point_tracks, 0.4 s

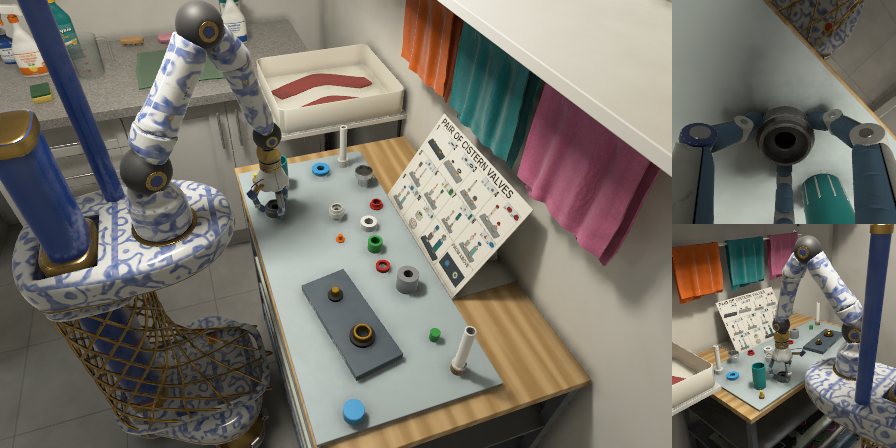R -179 -48 1408, -1 72 69, -49 -61 63, 52, tips 0 -33 146, 30 17 146, -29 17 146. Base. Camera 1815, 0 -72 -70
0: (270.6, 174.5, 1.324)
1: (279.3, 214.0, 1.385)
2: (269.3, 199.7, 1.430)
3: (0.000, -0.033, 0.146)
4: (0.030, 0.017, 0.146)
5: (-0.029, 0.017, 0.146)
base: (0.000, 0.000, 0.000)

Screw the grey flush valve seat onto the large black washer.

0: (272.9, 171.1, 1.308)
1: (280.5, 209.7, 1.373)
2: (272.4, 198.2, 1.409)
3: (0.000, -0.025, 0.144)
4: (0.021, 0.012, 0.144)
5: (-0.019, 0.011, 0.143)
